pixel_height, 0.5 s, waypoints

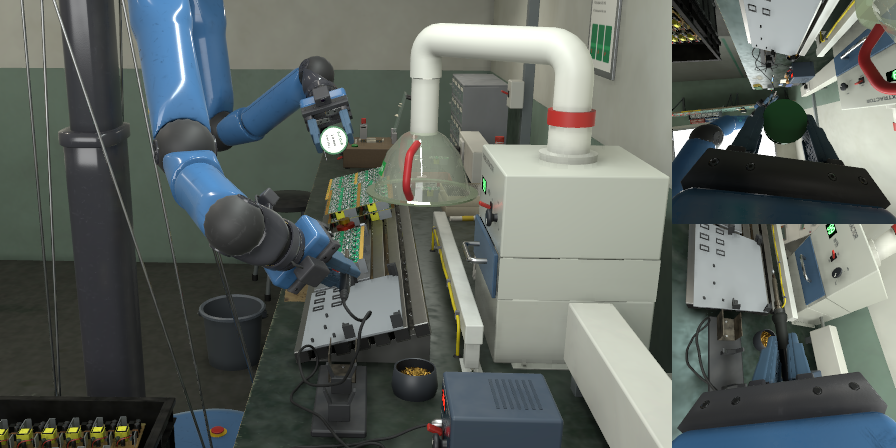R 13 391 1085, 62 50 60, 65 -76 -3, 15. L -4 273 1522, 17 48 -86, 96 -28 3, 52. Base. Camera 608, 0 28 96, 100 0 0

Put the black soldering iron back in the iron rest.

R343328131500500500485 L333183248500500500478 B500500500
